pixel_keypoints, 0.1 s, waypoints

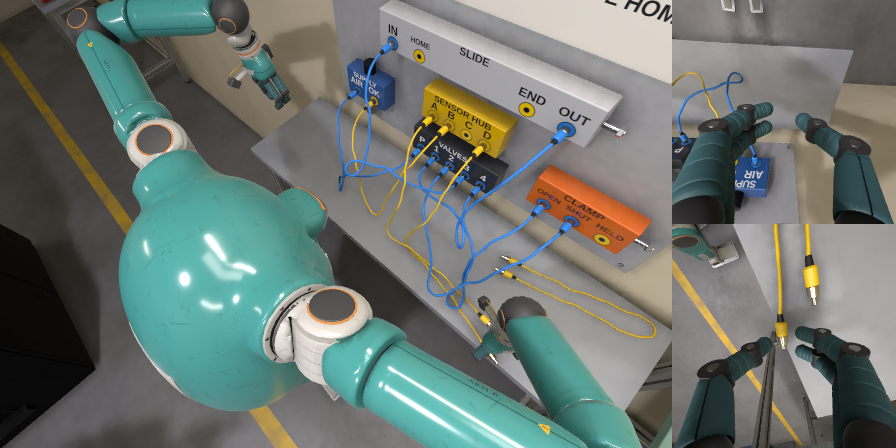R 348 274 794, 17 50 85, 89 -45 8, 25, tips 0 -21 145, 12 20 146, -12 20 146. L -155 -322 920, 23 40 89, -68 -59 44, 25, tips 0 22 145, 12 -20 146, -12 -21 146. Base. Camera 1675, -13 -49 -86

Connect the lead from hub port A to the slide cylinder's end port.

R667663504648689504662677503t500502499i500500500m500500500 L419255500433305502445318498t500500500i500500500m500500500 B500500500
